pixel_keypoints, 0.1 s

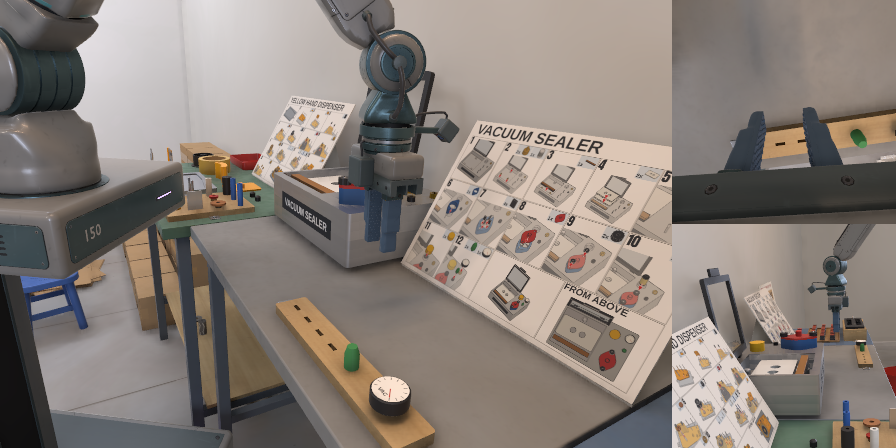R 60 19 599, -3 95 32, 41 30 -86, 32. Camera 337, 3 -95 -32

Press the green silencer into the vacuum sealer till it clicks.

R538426412525554422542577414
